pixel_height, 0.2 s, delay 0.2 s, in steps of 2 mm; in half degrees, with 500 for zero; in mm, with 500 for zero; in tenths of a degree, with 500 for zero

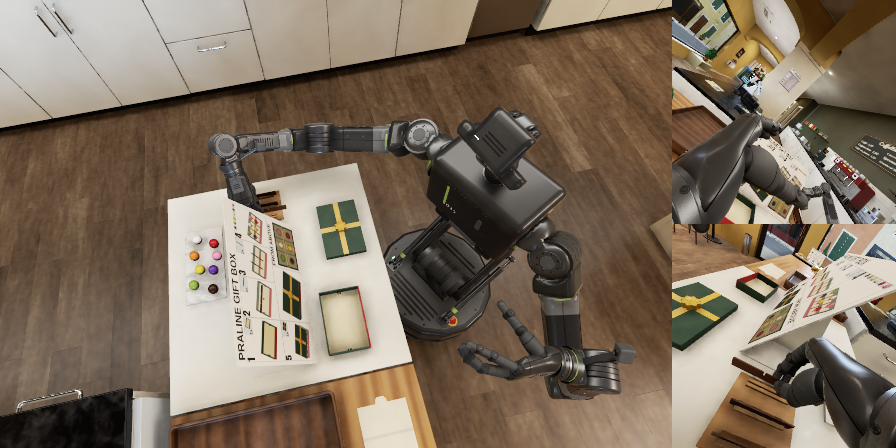R -279 1021 544, 19 98 -6, 18 -10 -98, 0, tips 16 39 124, 24 52 125, 7 52 125, -10 42 57, -22 42 52. L 249 708 128, -68 -5 73, 70 25 67, 96, tips 15 12 123, 21 -106 124, 4 -106 125, -13 -107 122, -28 -104 102. Base. Camera 1940, -3 90 43, 100 4 0

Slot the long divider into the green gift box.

R254197479500513513500t501508497i499496499m499496498r500502499l500501499 L486325616 B500500500
